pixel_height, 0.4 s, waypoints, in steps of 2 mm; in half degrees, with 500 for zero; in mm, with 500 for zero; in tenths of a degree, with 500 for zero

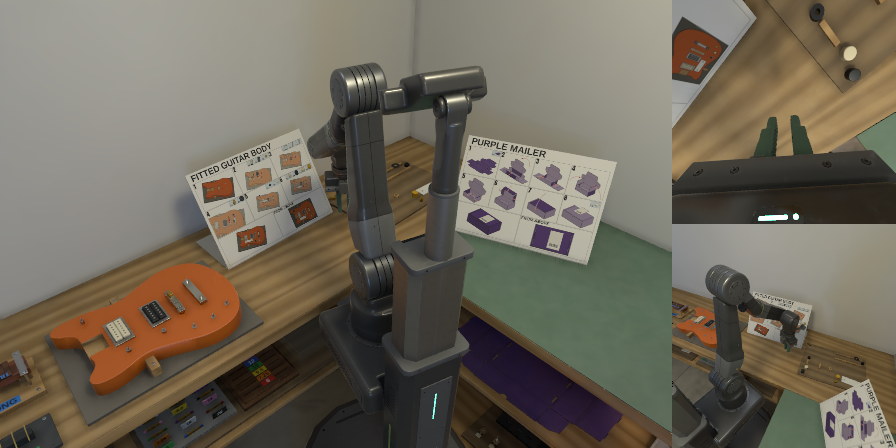R -10 894 1316, -1 100 0, 100 1 6, 17. Base. Camera 1869, -2 59 81, 100 4 0

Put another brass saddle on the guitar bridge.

R382189488500519499500
